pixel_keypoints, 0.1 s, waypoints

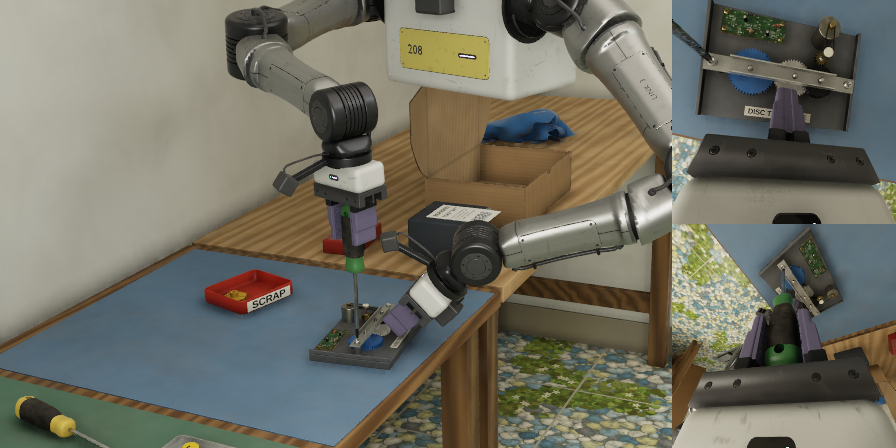R 25 10 1578, 8 94 34, -66 -20 72, 32. L 92 148 1680, -63 61 47, 36 -31 88, 0. Base. Camera 707, -5 -95 -31

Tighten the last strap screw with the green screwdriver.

R511388500523510512509509490 L614578502563645504558654501 B500500500
